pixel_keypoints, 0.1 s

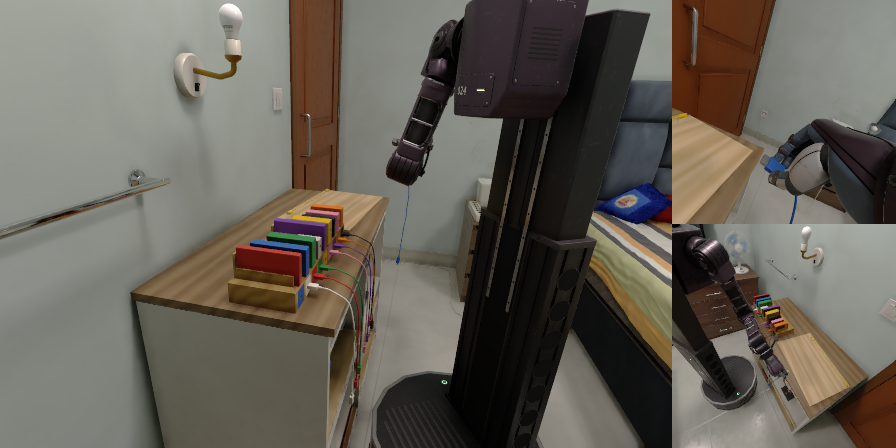R 247 -206 1360, -33 72 61, 31 -52 79, 11, tips 13 27 105, 19 50 106, 5 51 105, -9 36 47, -18 35 43. Base. Camera 1214, 3 -94 -34

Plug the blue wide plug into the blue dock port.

R575398509561441502561439496t502523491i498486494m500491496r500500500l500500500 B500500500
